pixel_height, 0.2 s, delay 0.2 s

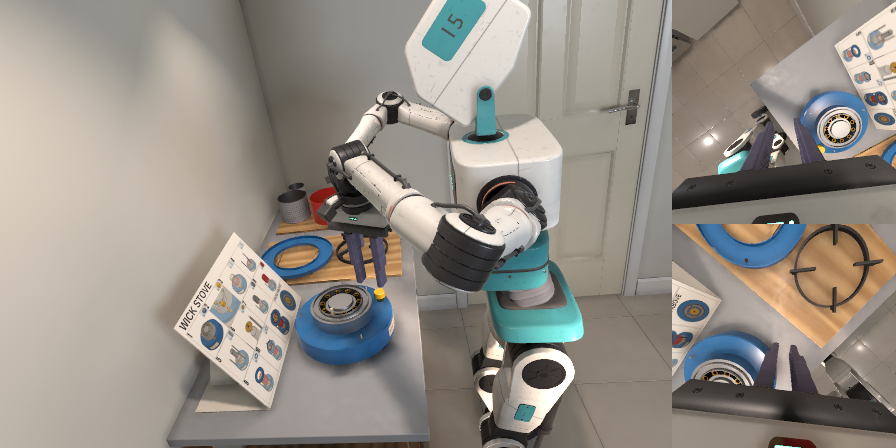R -58 670 1159, -1 100 -1, 91 1 43, 20. L -20 522 757, 1 100 1, -85 0 53, 37. Base. Camera 829, -8 45 89, 98 18 0

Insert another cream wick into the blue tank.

R366225152501500499500 L370276307500500500500 B500500500
